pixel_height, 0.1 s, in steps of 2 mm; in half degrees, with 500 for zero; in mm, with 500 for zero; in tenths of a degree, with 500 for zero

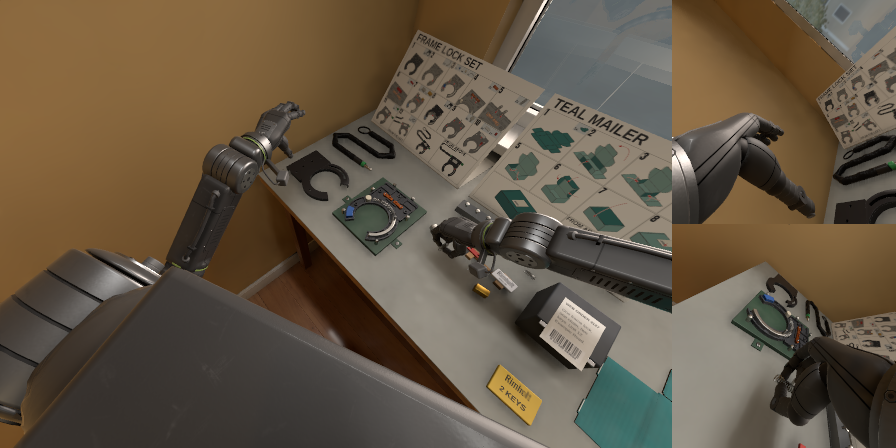R 247 516 263, 0 100 0, -49 0 87, 1, tips 15 28 90, 16 46 91, 5 38 54, -8 35 48, -18 35 44. L -96 368 484, 28 71 64, -28 70 -65, 81, tips 13 10 103, 18 -89 104, 3 -90 105, -11 -90 102, -24 -88 86. Base. Camera 1366, 0 84 54, 100 0 0

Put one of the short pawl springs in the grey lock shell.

R424223425501495500499t501504499i501496498m500500500r500500500l500500500 L294133499500500500500t500500500 B500500500
